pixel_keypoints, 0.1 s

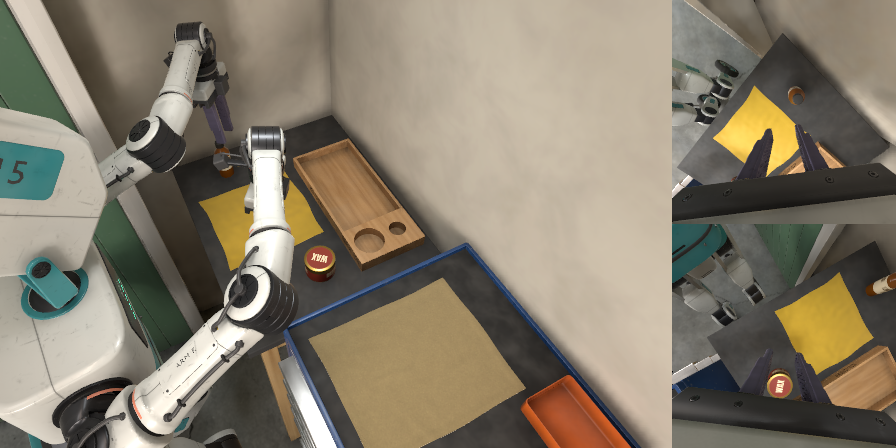R -156 -4 1061, -12 54 83, 21 -81 55, 41. L -290 -237 1237, 10 66 74, 21 -74 64, 41. Camera 1014, -1 -62 -79

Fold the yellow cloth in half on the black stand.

R432448515426509517437478514 L379308507398359504387379506
